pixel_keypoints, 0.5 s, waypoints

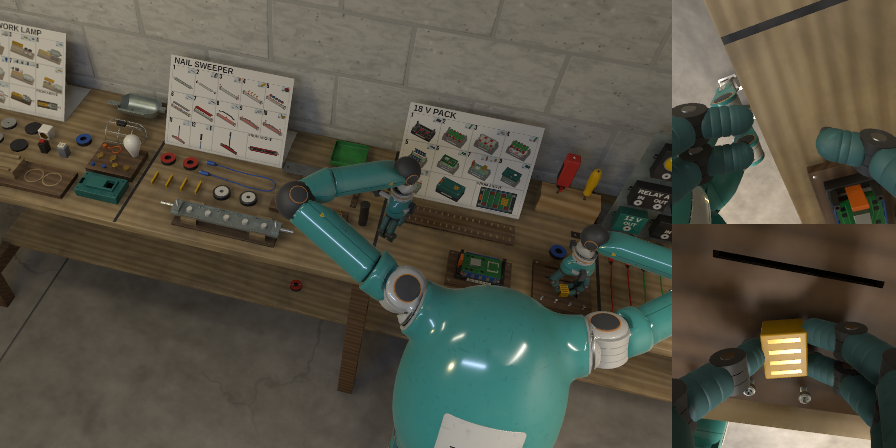R 661 187 1795, -6 64 76, 100 5 4, 19, tips 0 -18 145, 12 18 147, -12 19 146. L 163 18 1723, -6 64 76, 57 -60 55, 33, tips 0 26 129, 12 -24 131, -12 -24 131. Base. Camera 1485, 6 -65 -76

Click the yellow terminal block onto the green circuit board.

R739553495720590495729590495t500536478i500469485m500470486 L563465500563499501551518499t500500500i500500500m500500500 B500500500
